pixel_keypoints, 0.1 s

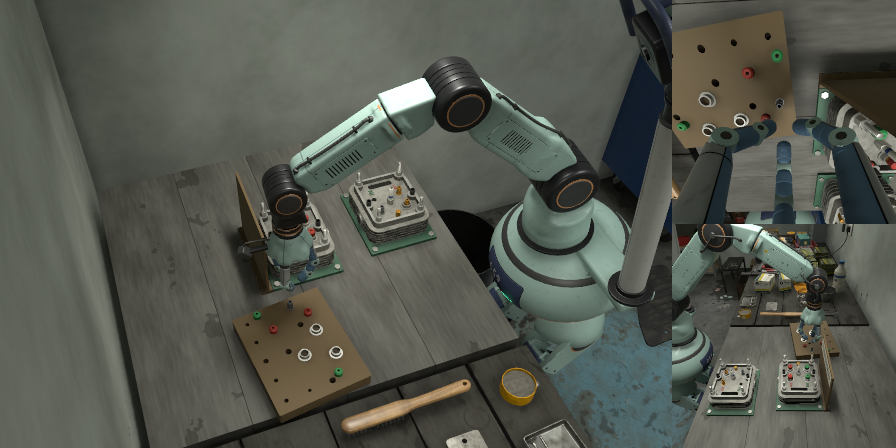R -90 112 1507, 1 69 73, 21 -71 67, 22, tips 0 -19 147, 17 10 147, -16 9 147. Base. Camera 1287, 1 -69 -73

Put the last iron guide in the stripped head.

R449542513450609513454589510t500501500i500500501m499500500 B500500500
